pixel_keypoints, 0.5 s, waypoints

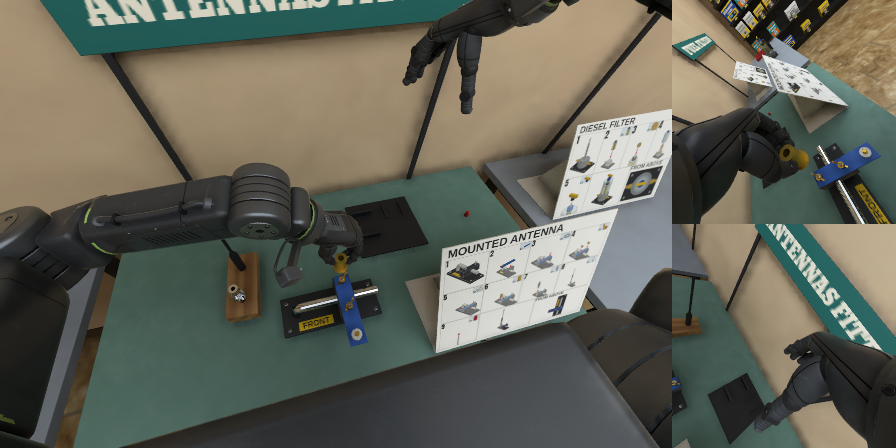R 141 -187 363, 0 58 82, -63 -64 45, 81, tips 13 -10 103, 18 89 104, 3 90 105, -11 90 102, -24 88 86. L 9 60 451, 0 57 82, -94 27 -19, 13, tips 11 -24 104, 20 -51 106, 5 -49 105, -9 -36 47, -18 -35 43. Base. Head -14 55. Camera 709, 0 -57 -82

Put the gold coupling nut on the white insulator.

R635134499t500500500 L526602650516636624526633613t502485496i498509497m500506497r500500500l500500501
